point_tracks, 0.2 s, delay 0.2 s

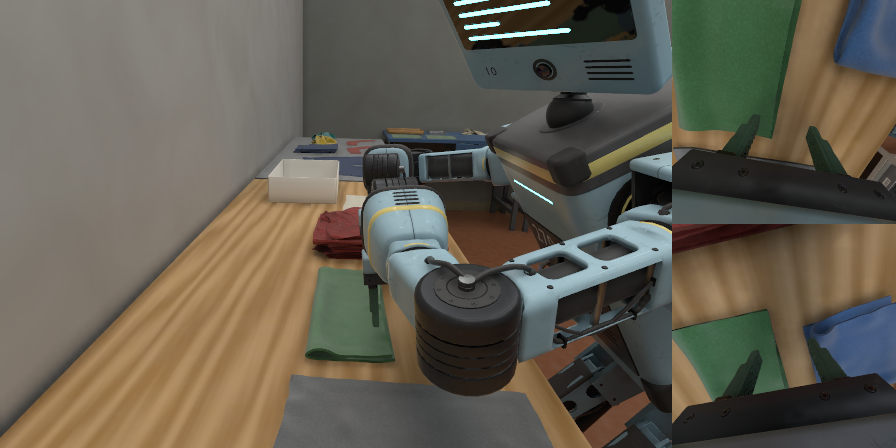R 113 84 1005, 8 95 30, 100 -6 -5, 65. L 106 160 766, 6 95 30, 100 -5 -4, 65. Base. Camera 441, 2 -95 -30
0: (383.1, 209.1, 0.969)
1: (366.6, 261.5, 1.007)
2: (404.4, 259.3, 1.003)
10: (395.3, 250.9, 0.730)
11: (421.8, 315.3, 0.764)
12: (372.0, 317.5, 0.768)
base: (0.000, 0.000, 0.000)

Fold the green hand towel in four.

0: (382.7, 207.9, 0.963)
1: (366.8, 260.8, 1.000)
2: (403.3, 258.2, 0.999)
10: (395.9, 250.3, 0.723)
11: (422.0, 315.4, 0.758)
12: (371.8, 317.3, 0.761)
